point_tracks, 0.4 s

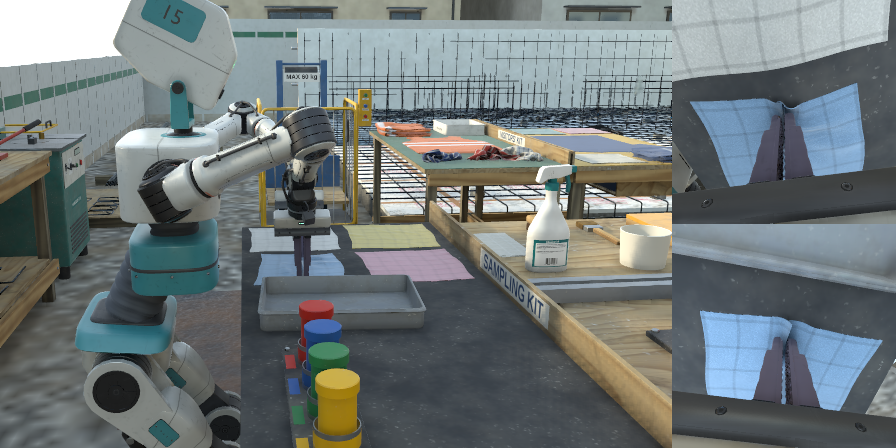R -80 124 1734, -1 90 45, -100 3 -7, 5. L -97 77 1919, 1 100 3, 100 -1 8, 4. Base. Camera 558, 0 -97 -24
0: (301.2, 229.9, 1.680)
1: (307.0, 274.1, 1.734)
2: (296.6, 274.4, 1.733)
10: (298.2, 206.8, 1.915)
11: (303.2, 251.7, 1.920)
12: (294.3, 251.8, 1.918)
base: (0.000, 0.000, 0.000)

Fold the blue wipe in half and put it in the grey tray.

0: (301.0, 228.0, 1.679)
1: (306.9, 272.4, 1.733)
2: (295.8, 272.7, 1.731)
10: (298.4, 204.3, 1.914)
11: (303.8, 249.3, 1.919)
12: (294.1, 249.4, 1.917)
